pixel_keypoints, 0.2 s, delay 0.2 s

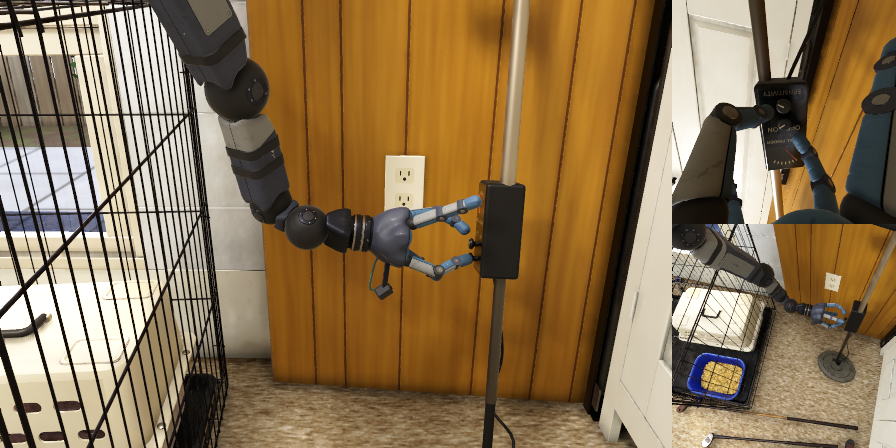R 203 32 916, 99 11 5, 6 -83 55, 38, tips 0 -27 147, 115 0 129, 0 27 146, -115 0 129. Base. Camera 791, -2 -93 -37

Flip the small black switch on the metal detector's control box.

R551509497625542498623501496t500500500i499500500m500500500r500500499 B500500500
